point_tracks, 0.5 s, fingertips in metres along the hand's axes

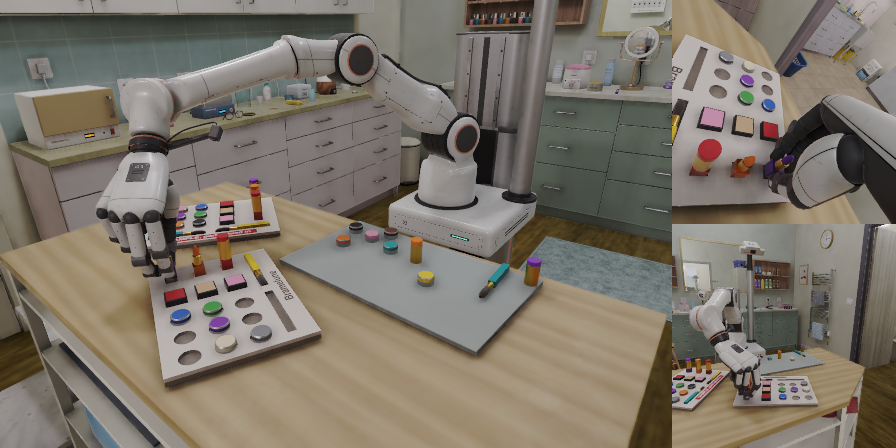R -302 70 786, 4 91 41, -1 41 -91, 10, tips 21 51 177, 34 85 179, 9 79 176, -14 61 79, -31 60 72. Base. Camera 421, -3 -91 -40
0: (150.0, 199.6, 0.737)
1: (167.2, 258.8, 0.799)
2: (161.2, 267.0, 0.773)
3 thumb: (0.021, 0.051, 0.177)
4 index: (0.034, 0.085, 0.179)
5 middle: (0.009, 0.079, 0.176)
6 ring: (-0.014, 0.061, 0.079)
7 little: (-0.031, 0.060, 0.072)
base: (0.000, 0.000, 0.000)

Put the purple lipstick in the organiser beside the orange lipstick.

0: (156.0, 202.2, 0.739)
1: (166.0, 262.3, 0.797)
2: (162.7, 267.9, 0.779)
3 thumb: (0.025, 0.061, 0.174)
4 index: (0.032, 0.075, 0.176)
5 middle: (0.009, 0.080, 0.176)
6 ring: (-0.015, 0.061, 0.079)
